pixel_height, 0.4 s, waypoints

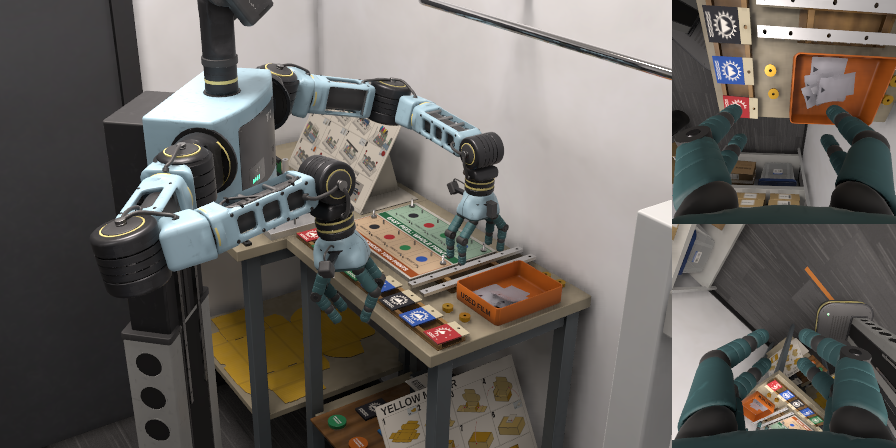R 14 731 1189, 17 98 -4, -96 17 23, 30, tips 19 -23 131, 19 23 131, -19 23 131, -19 -23 131. L 278 864 1636, 0 100 1, 84 0 55, 88, tips 19 52 131, 19 -52 131, -19 -52 131, -19 52 131. Base. Camera 1018, -1 44 90, 100 2 0

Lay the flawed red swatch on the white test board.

R352308287500500500501t500500500i500501501m500500500r500499499 L447315045499499501500t500500500i500500500m500500500r500500500 B500500500
